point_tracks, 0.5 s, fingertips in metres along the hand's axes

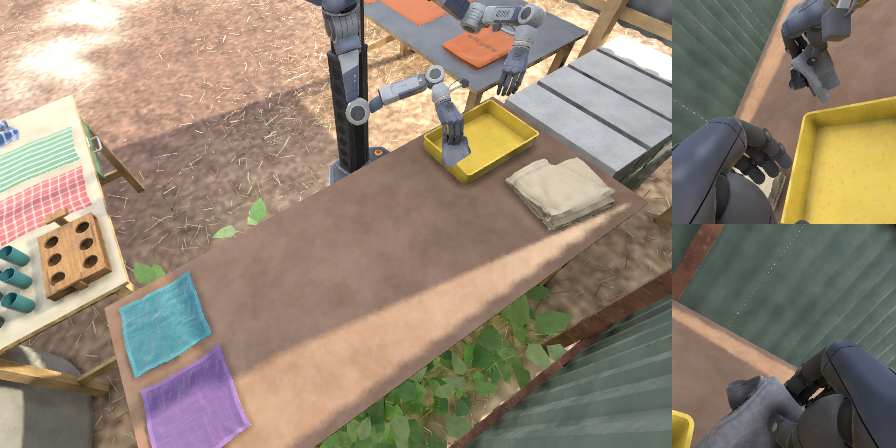R 436 -308 1278, 19 84 51, 20 48 -86, 6, tips 17 41 122, 17 63 126, 4 61 126, -12 56 120, -28 57 109. L 628 -517 1318, 5 60 80, 42 -74 53, 49, tips 15 -15 124, 21 -79 125, 4 -79 126, -13 -79 122, -28 -81 109. Base. Camera 1959, -9 -53 -84
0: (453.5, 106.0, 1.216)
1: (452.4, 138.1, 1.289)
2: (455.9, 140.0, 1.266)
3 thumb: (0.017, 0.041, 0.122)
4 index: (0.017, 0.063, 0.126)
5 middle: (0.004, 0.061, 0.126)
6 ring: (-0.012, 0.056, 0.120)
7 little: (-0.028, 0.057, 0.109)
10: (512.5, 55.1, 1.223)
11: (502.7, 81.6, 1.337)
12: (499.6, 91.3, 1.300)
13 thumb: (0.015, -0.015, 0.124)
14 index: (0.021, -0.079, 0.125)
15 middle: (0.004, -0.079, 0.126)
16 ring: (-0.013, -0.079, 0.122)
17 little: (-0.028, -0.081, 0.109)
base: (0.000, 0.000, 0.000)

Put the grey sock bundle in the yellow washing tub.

0: (453.2, 105.8, 1.216)
1: (452.6, 138.2, 1.286)
2: (455.3, 139.6, 1.269)
3 thumb: (0.020, 0.072, 0.105)
4 index: (0.020, 0.038, 0.116)
5 middle: (0.005, 0.049, 0.120)
6 ring: (-0.012, 0.054, 0.119)
10: (512.3, 54.9, 1.222)
11: (502.5, 81.4, 1.336)
12: (499.3, 91.1, 1.300)
14 index: (0.021, -0.079, 0.126)
17 little: (-0.028, -0.082, 0.109)
base: (0.015, 0.076, 0.000)
